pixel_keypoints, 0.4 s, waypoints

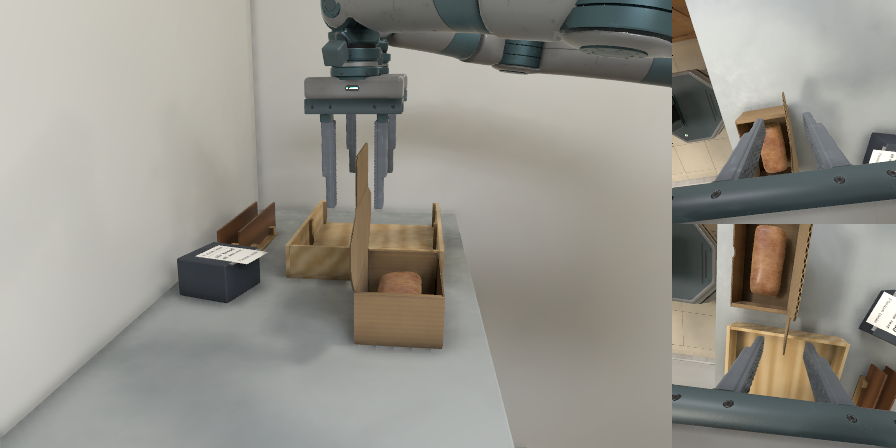R 66 -109 1094, 1 97 23, -99 -2 14, 57. L 27 -36 818, 1 97 25, -99 -3 16, 55. Base. Camera 415, -1 -97 -26

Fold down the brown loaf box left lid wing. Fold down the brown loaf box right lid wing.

R532359511552454513512453513 L517388521491512519543515522 B500500500
